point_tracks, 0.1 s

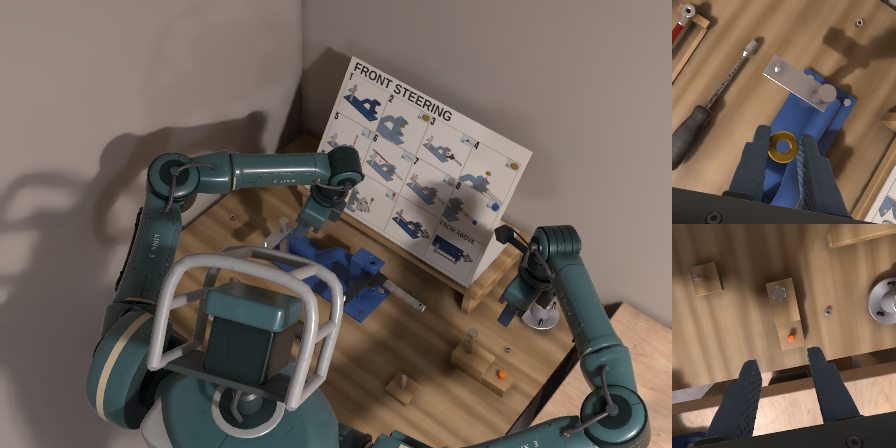R 305 149 1598, -16 56 81, 63 -58 52, 38. L -65 5 1794, -38 50 78, 34 -71 62, 23. Base. Camera 1533, 2 -65 -76
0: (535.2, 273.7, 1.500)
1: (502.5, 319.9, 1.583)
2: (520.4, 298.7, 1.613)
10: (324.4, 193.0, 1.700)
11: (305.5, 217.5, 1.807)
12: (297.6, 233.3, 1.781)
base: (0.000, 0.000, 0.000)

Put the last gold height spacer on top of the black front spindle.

0: (535.4, 273.8, 1.500)
1: (502.6, 320.0, 1.583)
2: (520.5, 298.8, 1.613)
10: (354.0, 203.7, 1.686)
11: (332.5, 229.3, 1.790)
12: (327.5, 236.4, 1.778)
